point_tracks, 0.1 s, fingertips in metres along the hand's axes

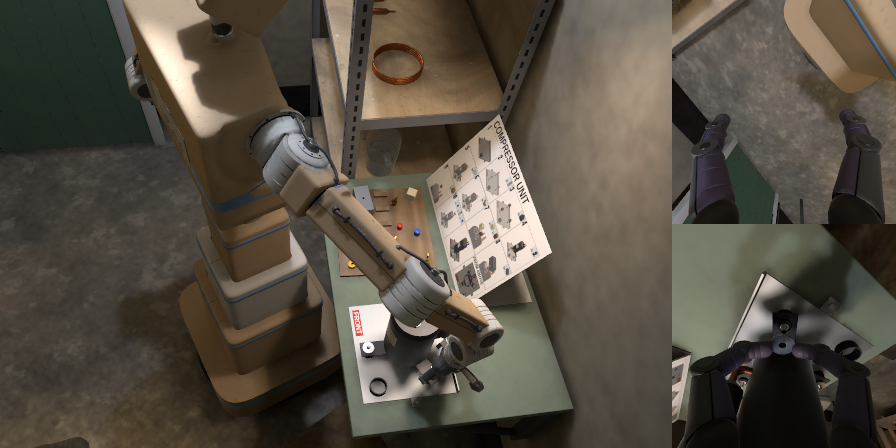R 230 335 1363, -14 42 90, -79 49 -36, 20, tips 0 -20 130, 0 16 130. L -385 -182 1938, -1 47 88, -26 85 -46, 126, tips 0 74 146, 0 -73 147. Base. Camera 2181, 4 -55 -84
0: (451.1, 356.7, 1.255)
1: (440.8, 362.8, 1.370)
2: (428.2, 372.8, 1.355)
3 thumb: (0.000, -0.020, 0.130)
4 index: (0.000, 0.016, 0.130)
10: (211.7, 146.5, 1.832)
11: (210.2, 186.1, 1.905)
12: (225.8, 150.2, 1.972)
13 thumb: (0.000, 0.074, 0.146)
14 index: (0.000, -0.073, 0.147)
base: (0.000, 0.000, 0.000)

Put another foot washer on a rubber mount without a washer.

0: (450.9, 357.6, 1.258)
1: (438.2, 365.4, 1.370)
2: (430.3, 371.6, 1.361)
3 thumb: (0.000, -0.017, 0.128)
4 index: (0.000, 0.011, 0.128)
10: (211.7, 146.4, 1.832)
11: (210.2, 186.0, 1.905)
12: (225.8, 150.2, 1.972)
13 thumb: (0.000, 0.075, 0.146)
14 index: (0.000, -0.074, 0.147)
